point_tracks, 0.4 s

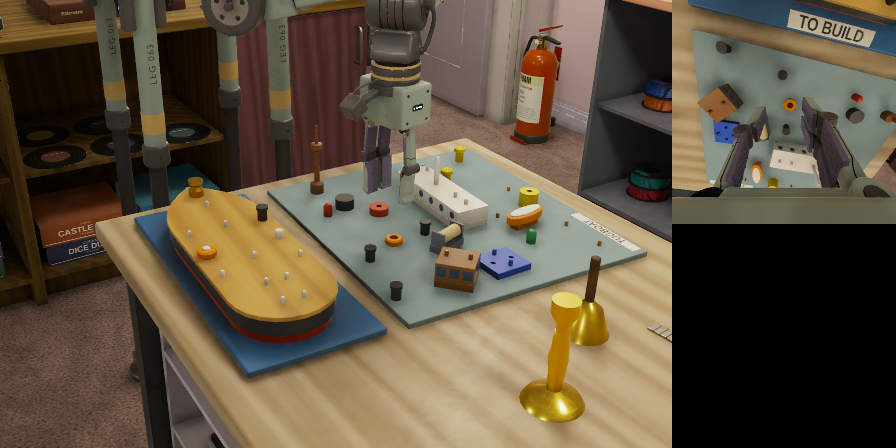R 76 -55 1142, 0 89 45, -64 -35 68, 45. Base. Camera 587, 0 -89 -46
0: (393.7, 98.6, 1.088)
1: (407.5, 190.6, 1.120)
2: (374.7, 175.5, 1.164)
base: (0.000, 0.000, 0.000)

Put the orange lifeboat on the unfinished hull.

0: (462.5, 92.8, 1.121)
1: (473.8, 182.4, 1.153)
2: (440.3, 167.6, 1.199)
